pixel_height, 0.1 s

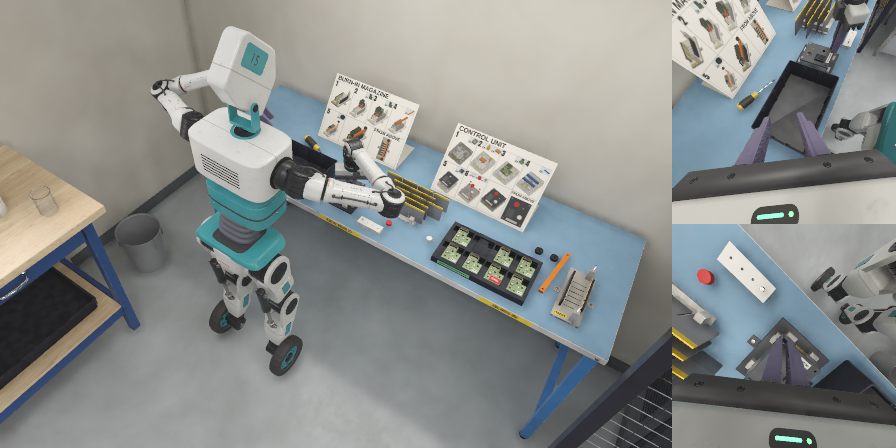R 111 1446 1457, 0 100 0, -100 0 -2, 8. L -223 1254 1695, 58 82 0, 0 0 -100, 48. Base. Camera 1505, 3 74 67, 100 -4 0

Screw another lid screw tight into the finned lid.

R348196059499543500492 L269120251 B500500500
